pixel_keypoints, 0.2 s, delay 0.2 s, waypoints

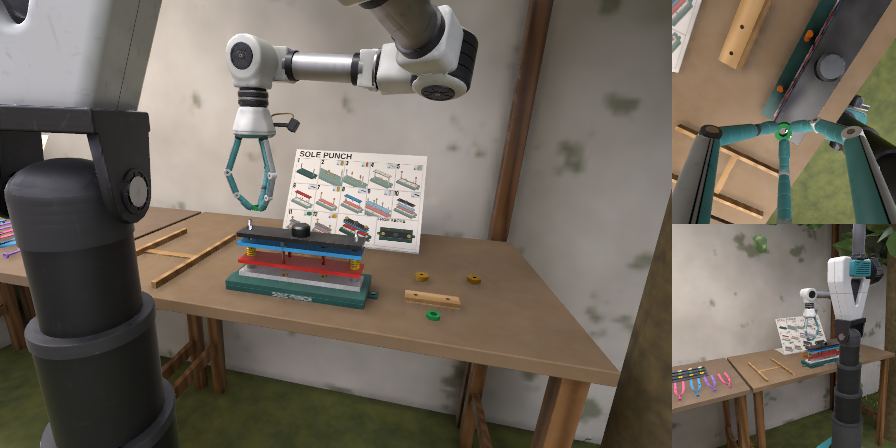R -172 -42 732, -3 95 30, -24 28 -93, 18, tips 0 -16 198, 14 8 199, -13 8 198. Base. Camera 351, 4 -96 -29

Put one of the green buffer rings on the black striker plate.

R411392487416474477411478495t500509497i490494496m509494496 B500500500
